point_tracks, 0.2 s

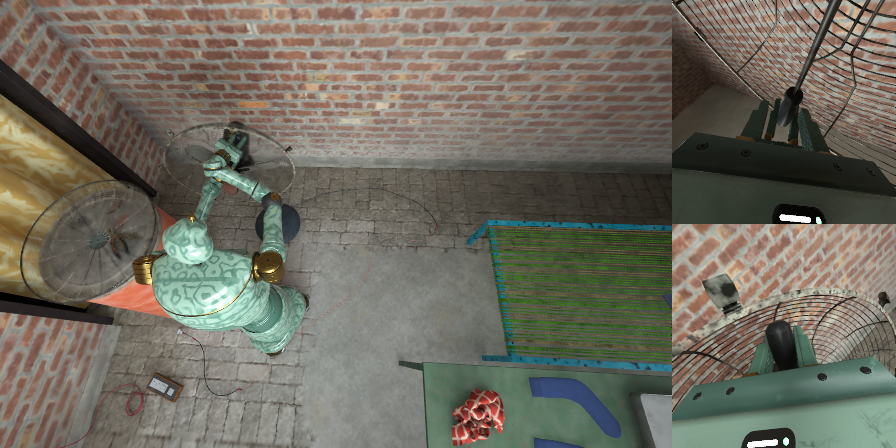R -445 -405 1373, 42 -78 47, 83 54 16, 26. L -484 -341 1412, 58 -80 -12, -81 -56 -17, 42. Base. Camera 2359, -4 -40 -91
0: (224.3, 153.4, 1.317)
1: (235.2, 133.2, 1.369)
2: (244.0, 139.1, 1.377)
10: (220.6, 172.6, 1.426)
11: (228.4, 148.1, 1.407)
12: (239.6, 155.9, 1.418)
base: (0.000, 0.000, 0.000)

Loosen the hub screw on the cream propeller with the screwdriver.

0: (224.3, 153.5, 1.319)
1: (237.7, 135.1, 1.374)
2: (241.5, 137.7, 1.377)
10: (221.6, 170.0, 1.425)
11: (229.8, 145.6, 1.406)
12: (240.4, 153.1, 1.416)
